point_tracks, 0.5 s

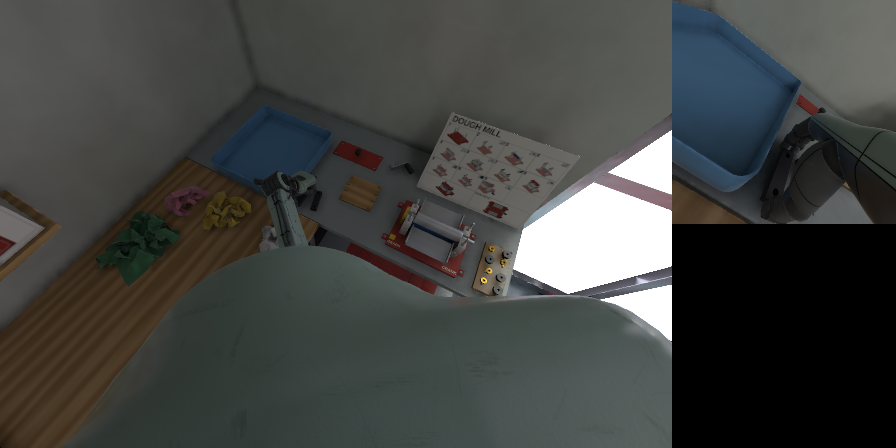R -134 -114 1034, 0 45 89, 50 -77 39, 81, tips 20 7 149, 30 108 150, 8 108 150, -13 48 74. Base. Camera 1699, 0 -45 -89
0: (297.5, 176.0, 0.927)
1: (294.3, 203.8, 1.014)
2: (308.3, 185.3, 1.053)
3: (0.020, 0.007, 0.149)
4: (0.030, 0.108, 0.150)
5: (0.008, 0.108, 0.150)
6: (-0.013, 0.048, 0.074)
base: (0.000, 0.000, 0.000)

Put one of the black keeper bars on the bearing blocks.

0: (325.5, 171.7, 0.854)
1: (320.5, 200.5, 0.944)
2: (332.4, 183.7, 0.978)
3: (0.022, 0.050, 0.142)
4: (0.030, 0.085, 0.150)
5: (0.008, 0.085, 0.146)
6: (-0.013, 0.049, 0.068)
